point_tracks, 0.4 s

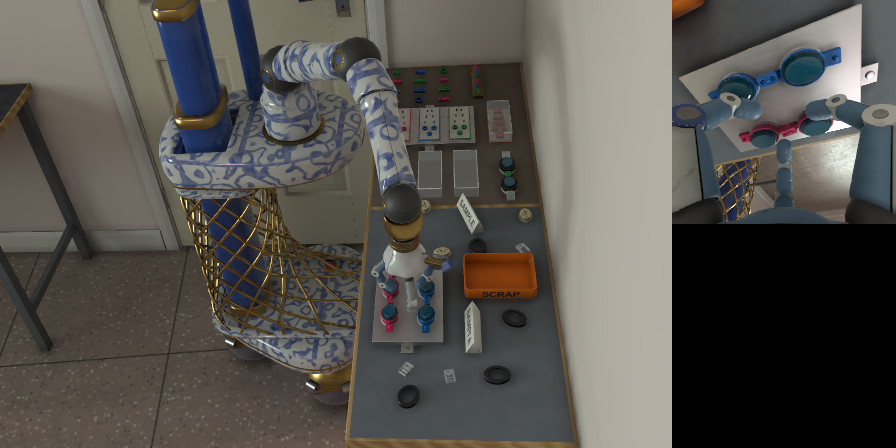R 149 146 1653, 10 73 67, -81 46 -37, 50, tips 0 -33 133, 28 16 134, -28 17 134. Base. Camera 2035, -11 -74 -67
0: (404.2, 252.5, 1.572)
1: (419.5, 285.1, 1.666)
2: (393.6, 301.5, 1.640)
3: (0.000, -0.033, 0.133)
4: (0.028, 0.016, 0.134)
5: (-0.028, 0.017, 0.134)
base: (0.000, 0.000, 0.000)

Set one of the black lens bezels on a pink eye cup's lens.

0: (404.3, 252.4, 1.572)
1: (419.6, 285.0, 1.666)
2: (393.6, 301.4, 1.640)
4: (0.028, 0.017, 0.134)
5: (-0.029, 0.016, 0.134)
base: (0.000, -0.036, 0.000)
